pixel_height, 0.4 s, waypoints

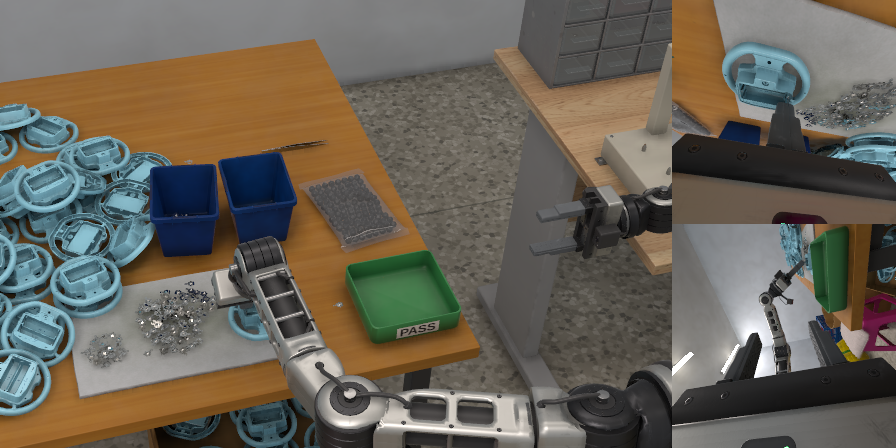R 362 1170 1305, -96 0 -29, 0 100 0, 60. L -100 1254 1224, -14 86 48, -96 0 -29, 0. Camera 1304, 2 66 75, 100 -3 0

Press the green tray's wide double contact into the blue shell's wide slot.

R541232134 L244298052500500500500
